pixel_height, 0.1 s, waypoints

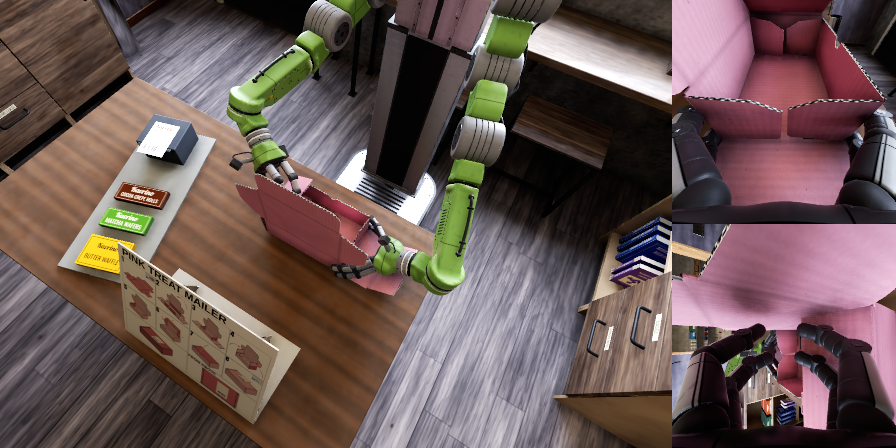R -97 733 433, 40 42 -81, -42 87 25, 33, tips 18 -27 145, 18 22 144, -18 20 143, -18 -22 143. L 67 853 375, -78 42 46, 51 0 86, 126, tips 19 83 139, 18 -85 139, -18 -83 141, -18 83 140. Base. Camera 880, 3 89 46, 100 -3 0

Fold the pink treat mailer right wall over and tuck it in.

R277197147499500499519t500493502i500512503m500517504r500487503 L350244027500499499500t500490504i500516507m500533509r500463510 B500500499
